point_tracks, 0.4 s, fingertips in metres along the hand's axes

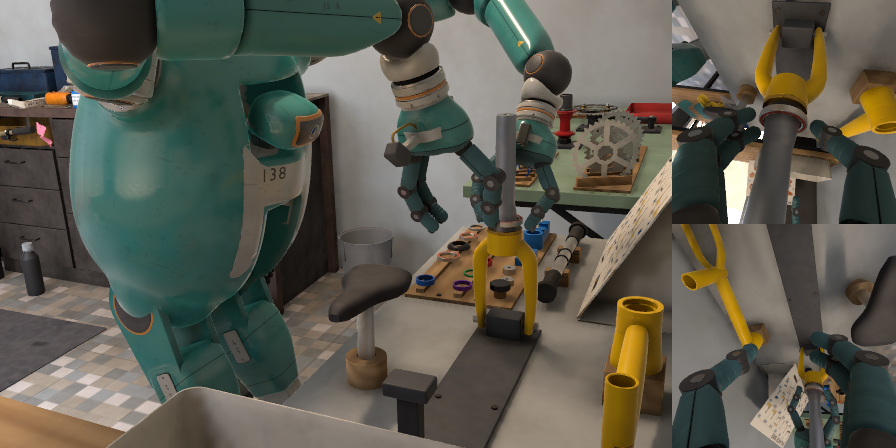R 148 -10 833, 35 86 38, -74 1 67, 58, tips 0 -38 146, 12 37 147, -12 37 147. L 255 -13 1054, -31 94 -16, 87 21 -44, 57, tips 0 38 145, 12 -39 147, -12 -34 146. Base. Camera 522, -6 -95 -30
0: (430.4, 121.5, 0.788)
1: (489.6, 213.7, 0.808)
2: (432.9, 214.6, 0.859)
3 thumb: (0.000, -0.038, 0.146)
4 index: (0.012, 0.037, 0.147)
5 middle: (-0.012, 0.037, 0.147)
10: (526.8, 140.9, 1.073)
11: (530.9, 220.0, 1.037)
12: (480.5, 209.3, 1.071)
13 thumb: (0.000, 0.038, 0.145)
14 index: (0.012, -0.039, 0.147)
15 middle: (-0.012, -0.034, 0.146)
base: (0.000, 0.000, 0.000)

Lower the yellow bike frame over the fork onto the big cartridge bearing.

0: (487.3, 184.6, 0.778)
1: (556.8, 272.2, 0.788)
2: (493.0, 280.8, 0.835)
10: (534.6, 122.3, 1.086)
11: (540.3, 200.1, 1.049)
12: (487.5, 189.6, 1.084)
13 thumb: (0.000, 0.040, 0.145)
15 middle: (-0.012, -0.039, 0.146)
